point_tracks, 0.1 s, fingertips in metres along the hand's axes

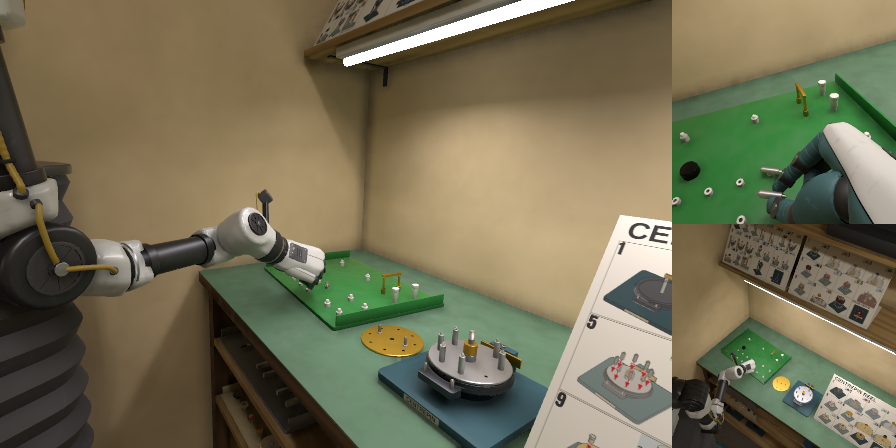R -62 115 844, -1 56 83, 100 4 -2, 0, tips 15 37 125, 16 55 126, 7 44 65, -10 41 58, -22 42 52. Base. Camera 323, 4 -98 -19
0: (304.4, 246.7, 0.744)
1: (303.1, 273.8, 0.844)
2: (312.0, 274.1, 0.844)
3 thumb: (0.015, 0.037, 0.125)
4 index: (0.016, 0.055, 0.126)
5 middle: (0.007, 0.044, 0.065)
6 ring: (-0.010, 0.041, 0.058)
7 little: (-0.022, 0.042, 0.052)
base: (0.000, 0.000, 0.000)

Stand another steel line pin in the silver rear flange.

0: (304.2, 243.7, 0.743)
1: (303.0, 271.1, 0.843)
2: (311.8, 271.5, 0.843)
3 thumb: (0.016, 0.045, 0.122)
4 index: (0.017, 0.046, 0.123)
6 ring: (-0.011, 0.042, 0.058)
7 little: (-0.021, 0.041, 0.053)
